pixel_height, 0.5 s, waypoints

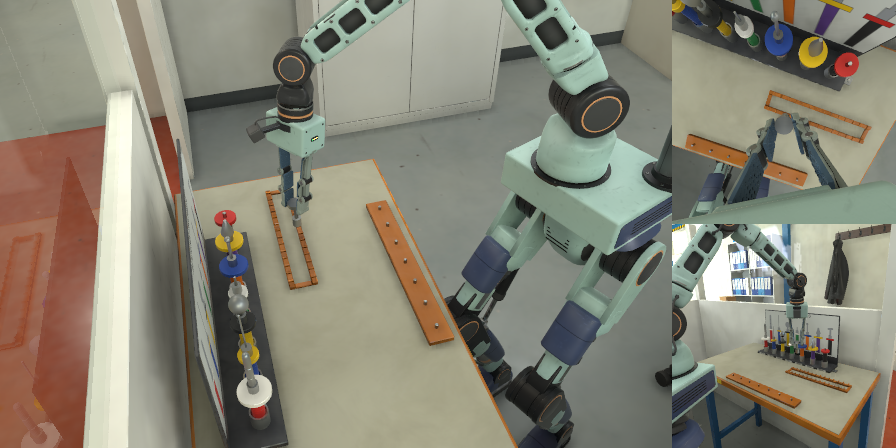R -112 761 920, -8 99 -10, -75 0 66, 28. Base. Camera 946, -3 67 74, 100 4 0

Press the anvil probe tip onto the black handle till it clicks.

R235183201500500502473 B500500500
